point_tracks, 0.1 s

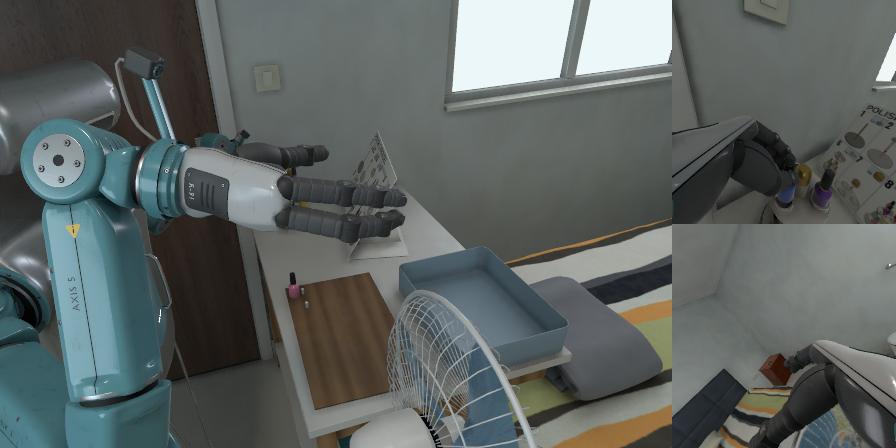R 12 -41 398, 85 -14 51, 51 46 -73, 96, tips 15 -12 123, 21 106 124, 4 106 125. L -205 -203 1533, 77 52 36, 3 54 -84, 9, tips 15 -34 124, 23 -57 125, 6 -60 125. Base. Camera 805, -5 -86 -50
0: (212.1, 189.8, 0.337)
1: (316.7, 152.7, 0.440)
2: (388.6, 204.9, 0.356)
3: (0.015, -0.012, 0.123)
4: (0.021, 0.106, 0.124)
5: (0.004, 0.106, 0.125)
10: (243.0, 141.1, 1.490)
11: (273.1, 164.1, 1.521)
12: (273.8, 160.4, 1.545)
13: (0.015, -0.034, 0.124)
14: (0.023, -0.057, 0.125)
15: (0.006, -0.060, 0.125)
base: (0.000, 0.000, 0.000)

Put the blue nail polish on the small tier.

0: (212.1, 190.0, 0.337)
1: (316.7, 152.8, 0.440)
2: (388.6, 205.0, 0.356)
10: (243.0, 142.2, 1.490)
11: (273.0, 164.8, 1.526)
12: (273.5, 162.2, 1.542)
13: (0.016, -0.048, 0.120)
14: (0.022, -0.051, 0.123)
15: (0.006, -0.053, 0.122)
